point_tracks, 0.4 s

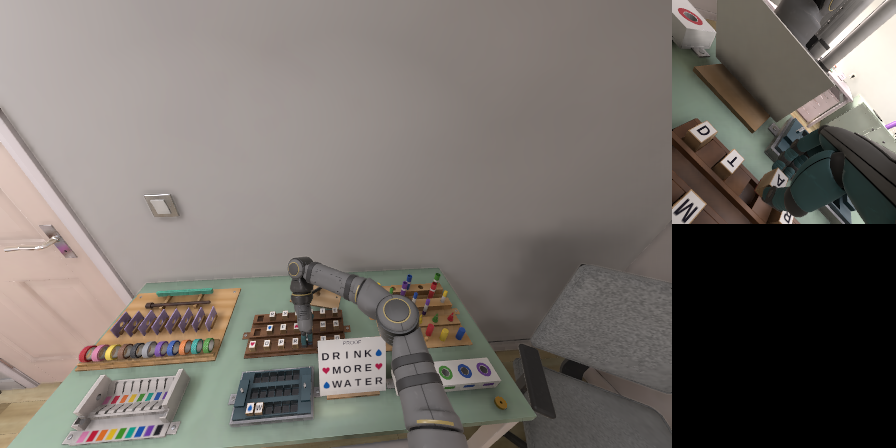R -85 347 687, 0 85 53, 7 53 -84, 17, tips 13 25 104, 18 54 105, 4 54 106. Base. Camera 723, 0 -85 -53
0: (304.6, 311.0, 0.623)
1: (307.5, 330.4, 0.703)
2: (307.2, 341.9, 0.672)
3: (0.013, 0.025, 0.104)
4: (0.018, 0.054, 0.105)
5: (0.004, 0.054, 0.106)
base: (0.000, 0.000, 0.000)

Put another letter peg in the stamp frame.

0: (283.3, 336.5, 0.547)
1: (289.1, 357.8, 0.620)
2: (288.3, 366.3, 0.601)
3: (0.015, 0.043, 0.099)
4: (0.017, 0.043, 0.102)
5: (0.004, 0.047, 0.103)
